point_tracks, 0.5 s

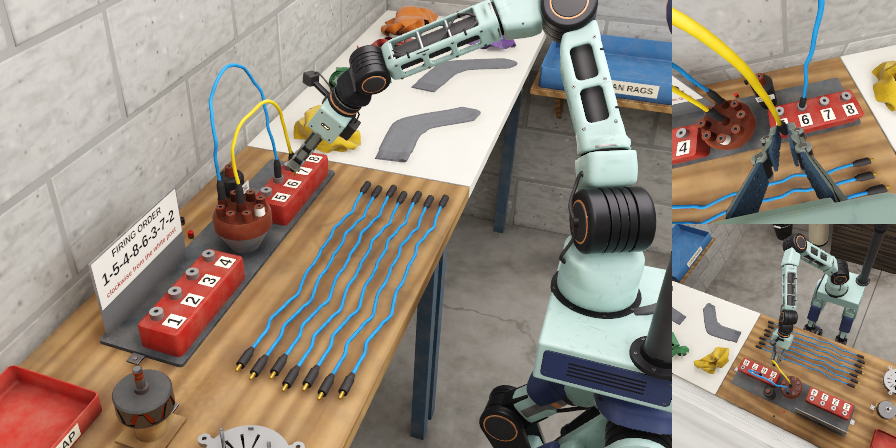R -76 -135 1549, -49 51 71, 38 -61 70, 14. Base. Camera 924, -2 -83 -56
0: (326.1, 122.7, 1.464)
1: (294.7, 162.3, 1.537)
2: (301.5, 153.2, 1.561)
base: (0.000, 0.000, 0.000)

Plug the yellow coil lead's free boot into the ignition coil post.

0: (281.3, 105.7, 1.462)
1: (248.7, 143.8, 1.532)
2: (253.2, 139.4, 1.547)
